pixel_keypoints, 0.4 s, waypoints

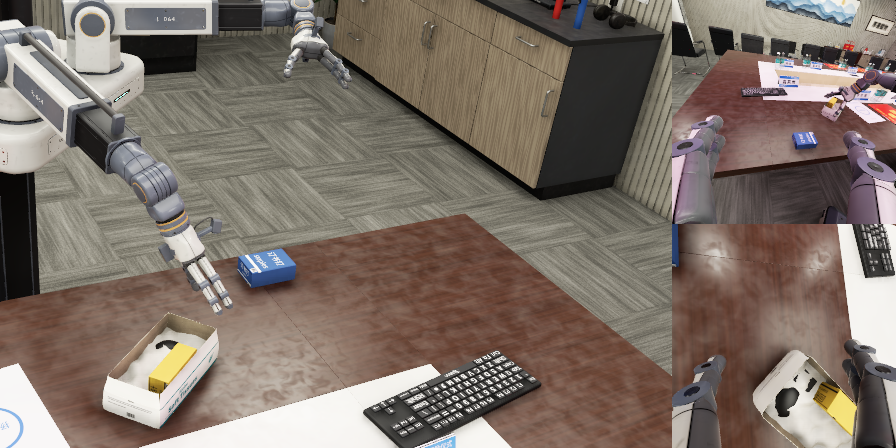R -248 136 1739, 35 85 39, 48 20 -86, 126, tips 0 -74 146, 12 73 147, -12 73 147. L -45 -352 2145, 18 77 -61, -93 -7 -36, 126, tips 0 75 145, 12 -74 147, -12 -74 147. Camera 1119, 12 -86 -49

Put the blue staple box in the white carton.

R379487558363565537420572568t500500500i500500500m500500500 L472230500
